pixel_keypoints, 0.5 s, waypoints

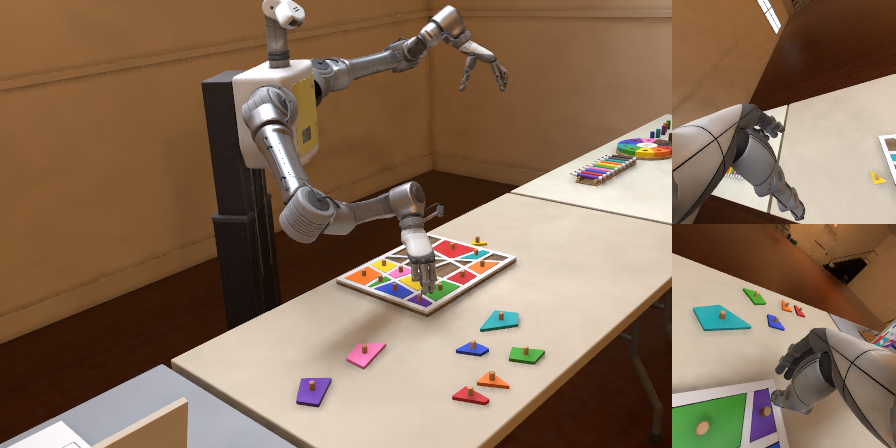R 232 158 1830, 7 93 36, 11 35 -93, 24, tips 15 31 134, 26 71 136, 7 71 136, -11 44 71. L 459 -428 2212, 7 93 35, -97 -2 25, 104, tips 9 10 133, 25 -112 135, 7 -113 135, -11 -113 131. Base. Camera 892, -7 -93 -35

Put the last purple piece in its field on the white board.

R540568420540630421543641423t500500500i500500500m500500500r500500499 L644237500 B500500500
